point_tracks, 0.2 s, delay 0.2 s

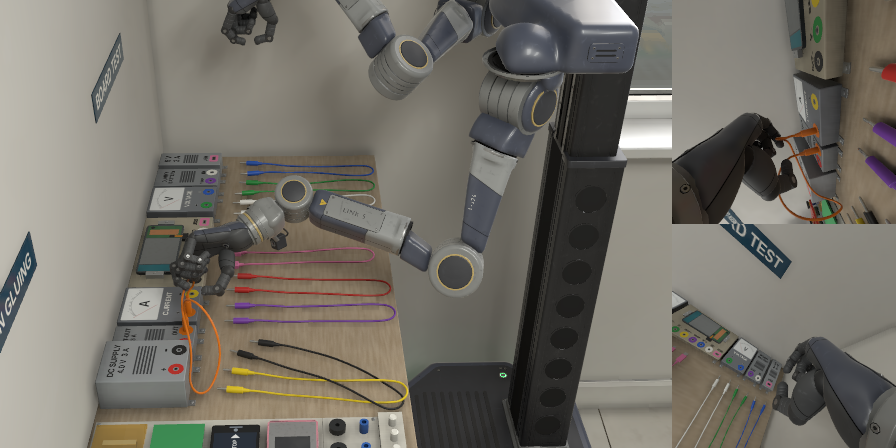R -167 -347 1723, -1 83 55, -100 1 -3, 6, tips 17 32 106, 18 62 108, 6 43 74, -10 40 66, -21 39 60. L -238 116 1473, -28 85 -44, 96 23 -17, 10, tips 18 -29 106, 17 -65 108, 6 -43 76, -10 -40 66, -21 -39 60. Base. Camera 999, 1 -84 -55
0: (246.4, -15.7, 1.657)
1: (256.1, 44.8, 1.724)
2: (242.8, 44.9, 1.723)
3: (0.017, 0.032, 0.106)
4: (0.018, 0.062, 0.108)
5: (0.006, 0.043, 0.074)
6: (-0.010, 0.040, 0.066)
7: (-0.021, 0.039, 0.060)
10: (216.3, 230.7, 1.526)
11: (200.2, 294.8, 1.471)
12: (183.4, 290.4, 1.476)
13: (0.018, -0.029, 0.106)
14: (0.017, -0.065, 0.108)
15: (0.006, -0.043, 0.076)
16: (-0.010, -0.040, 0.066)
17: (-0.021, -0.039, 0.060)
base: (0.000, 0.000, 0.000)

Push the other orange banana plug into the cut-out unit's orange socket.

0: (246.4, -15.8, 1.658)
1: (256.2, 44.8, 1.724)
2: (242.8, 44.9, 1.724)
4: (0.017, 0.062, 0.108)
5: (0.006, 0.043, 0.075)
6: (-0.010, 0.041, 0.066)
7: (-0.020, 0.039, 0.060)
10: (211.2, 198.4, 1.514)
11: (216.8, 267.8, 1.488)
12: (198.7, 267.3, 1.485)
13: (0.018, -0.029, 0.107)
14: (0.018, -0.064, 0.108)
15: (0.006, -0.043, 0.074)
